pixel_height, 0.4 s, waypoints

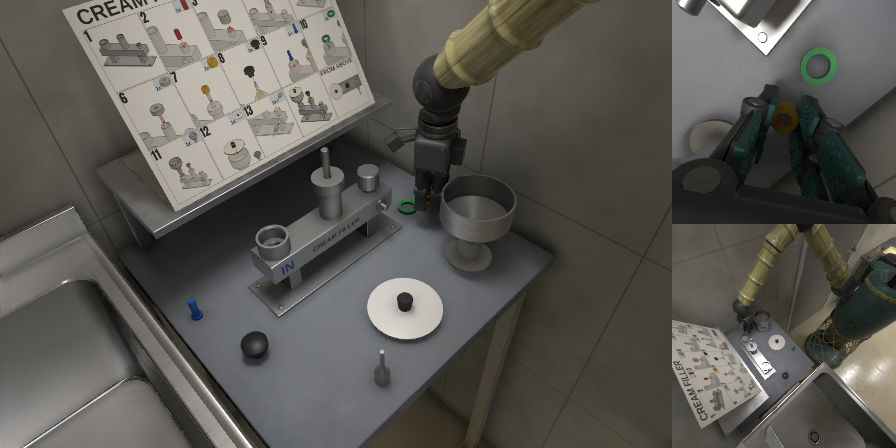R 134 605 693, -1 100 0, 38 0 93, 22. Camera 666, -5 69 72, 100 7 0

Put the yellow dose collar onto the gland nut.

R402153192500539499494
